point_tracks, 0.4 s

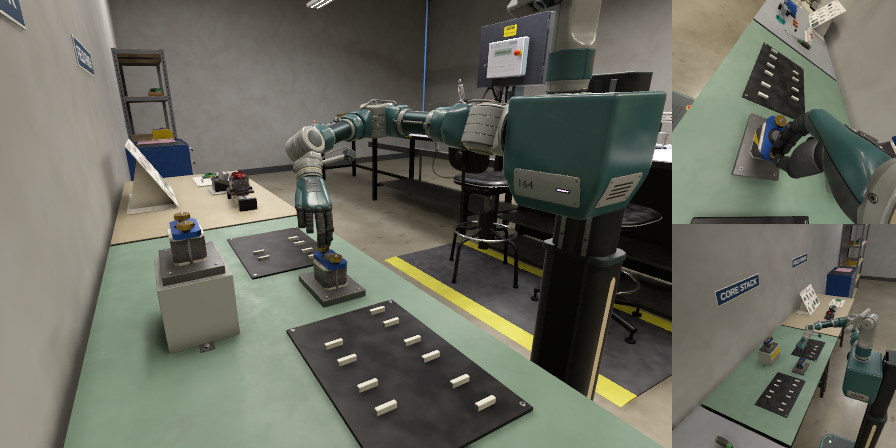R -29 33 843, 4 95 32, 18 31 -93, 6, tips 15 36 125, 24 57 125, 6 57 126, -10 40 66, -21 39 60. Base. Camera 390, -3 -95 -31
0: (318.9, 185.2, 0.805)
1: (321.1, 235.8, 0.856)
2: (322.9, 239.8, 0.831)
3: (0.015, 0.036, 0.125)
4: (0.024, 0.057, 0.125)
5: (0.006, 0.057, 0.126)
6: (-0.010, 0.040, 0.066)
7: (-0.021, 0.039, 0.060)
base: (0.000, 0.000, 0.000)

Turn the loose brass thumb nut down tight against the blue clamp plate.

0: (318.2, 185.4, 0.803)
1: (315.9, 237.5, 0.846)
2: (326.6, 238.9, 0.835)
3: (0.015, 0.036, 0.124)
6: (-0.010, 0.040, 0.065)
